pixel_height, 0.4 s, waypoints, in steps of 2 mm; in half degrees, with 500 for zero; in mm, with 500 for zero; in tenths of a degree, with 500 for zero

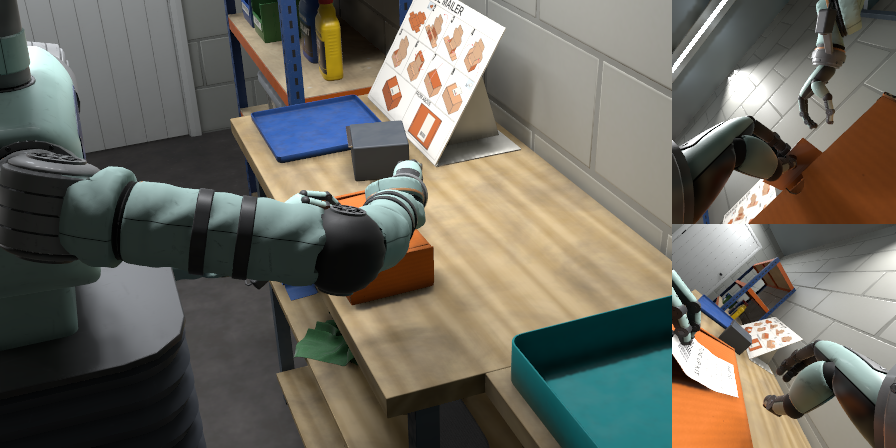R 71 659 1249, 14 81 57, 19 -59 78, 30, tips 13 18 104, 18 60 105, 4 61 106. L -46 702 1283, 90 34 26, -33 94 -9, 0, tips 13 -37 103, 18 -43 105, 3 -43 105. Base. Camera 1659, -3 49 87, 100 7 0

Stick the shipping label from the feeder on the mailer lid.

R392194487500500500499t500501501i500500500m500500500 L337216478t504469480i497527482m502515490 B500500500
